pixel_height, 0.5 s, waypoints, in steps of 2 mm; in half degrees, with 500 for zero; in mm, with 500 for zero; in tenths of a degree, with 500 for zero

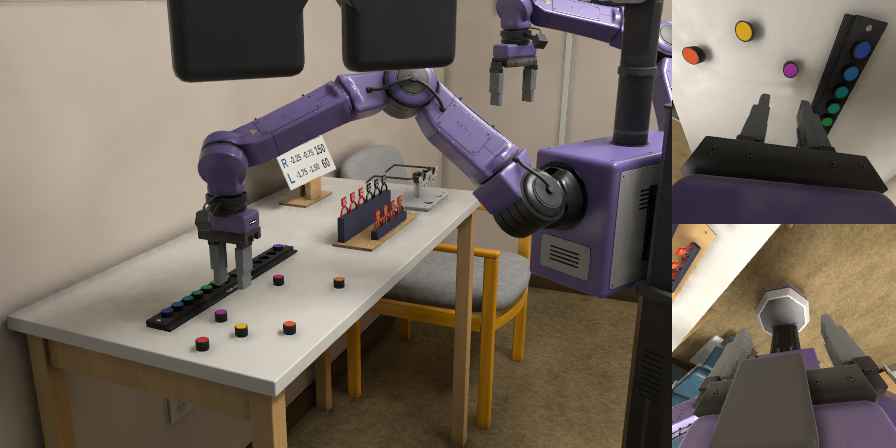R 404 215 1644, 0 100 0, 83 0 56, 94. L -187 446 1128, 0 100 1, -90 0 44, 38. Base. Camera 1309, -1 30 95, 100 2 0

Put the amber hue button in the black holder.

R511097547 L241307424499500500500 B500500500
